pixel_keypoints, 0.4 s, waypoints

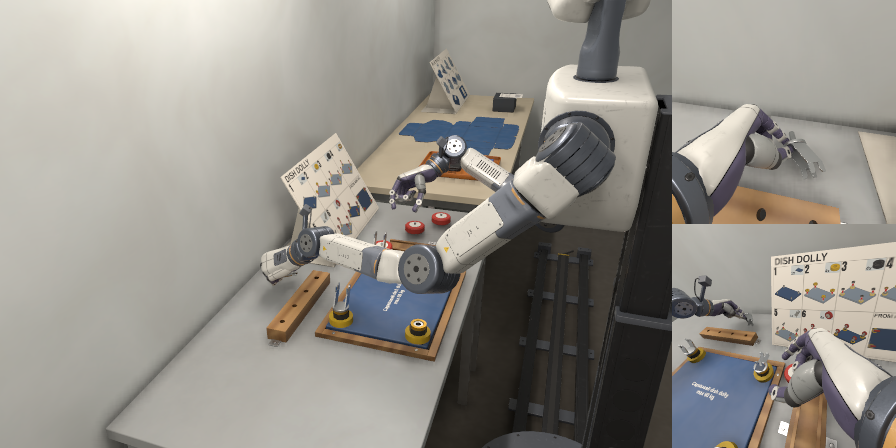R 195 -50 1639, -24 94 -26, -93 -14 35, 29, tips 15 16 124, 15 77 125, 6 44 74, -10 41 66, -22 40 59. L -154 128 1534, -2 47 88, 99 -9 7, 0, tips 15 -41 124, 16 -55 126, 6 -44 67, -10 -40 59, -21 -40 54. Base. Camera 847, -4 -90 -44

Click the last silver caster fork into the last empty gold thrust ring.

R575415499577474499558470500t500500500i500500500m501500500l500500500 L464494496478545475471546479t503480492i504521491m500500496r500499498l500499498 B500500500
